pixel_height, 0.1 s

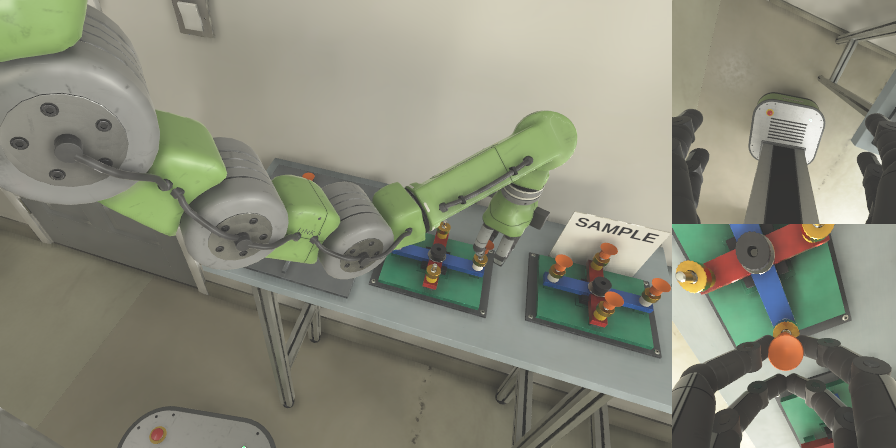R 290 617 494, 0 100 1, 63 -1 78, 11, tips 19 -12 146, 18 15 146, -18 8 146, -18 -4 146. L -432 552 646, 0 100 0, 100 0 2, 126, tips 18 74 147, 18 -74 147, -18 -74 147, -18 74 147. Base. Camera 721, 0 74 67, 100 0 0

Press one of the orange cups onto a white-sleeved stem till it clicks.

R493251101500500500489t500505498i500494498m500491496r500508496 L113168168
